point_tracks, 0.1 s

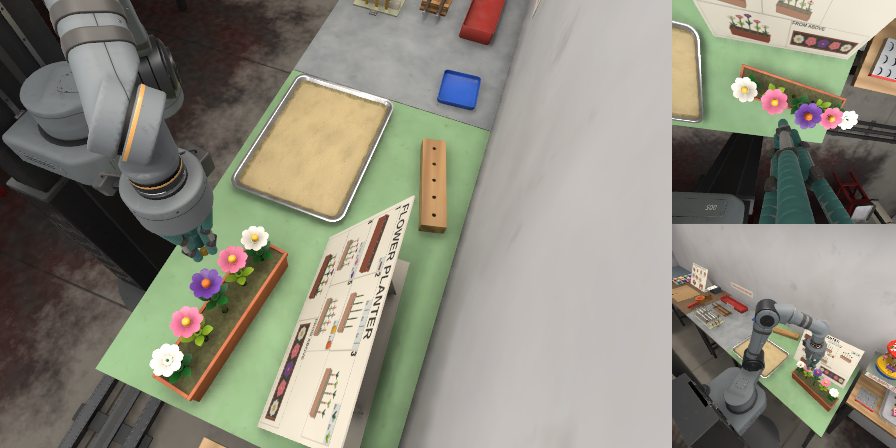R -218 39 675, -3 48 88, 53 75 -39, 13. Base. Camera 871, 3 -48 -88
0: (179.2, 209.5, 0.570)
1: (197.1, 239.1, 0.681)
2: (205.4, 255.1, 0.668)
base: (0.000, 0.000, 0.000)

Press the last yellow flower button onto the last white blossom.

0: (161.5, 242.8, 0.543)
1: (184.2, 268.9, 0.654)
2: (191.1, 283.8, 0.642)
